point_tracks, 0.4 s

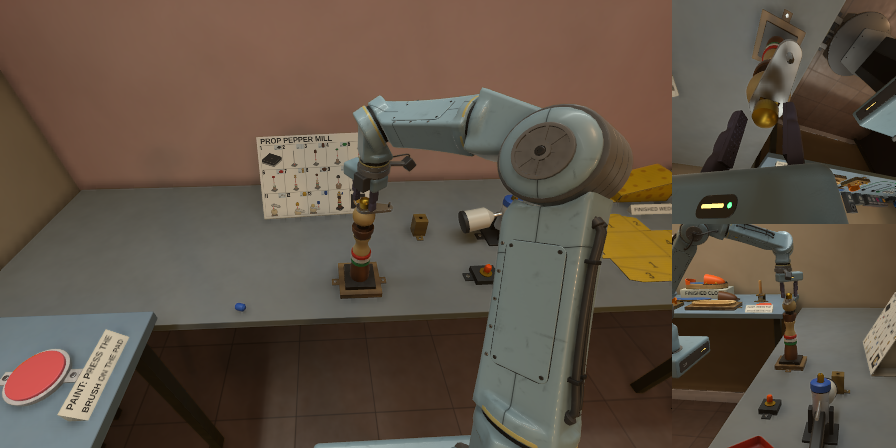R 81 -45 712, 1 75 66, 62 51 -59, 44. Camera 738, 0 -75 -66
0: (373.5, 157.5, 0.633)
1: (360.5, 197.3, 0.731)
2: (379.4, 210.4, 0.693)

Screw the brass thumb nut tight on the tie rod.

0: (372.9, 154.8, 0.644)
1: (356.1, 199.9, 0.726)
2: (383.4, 201.4, 0.720)
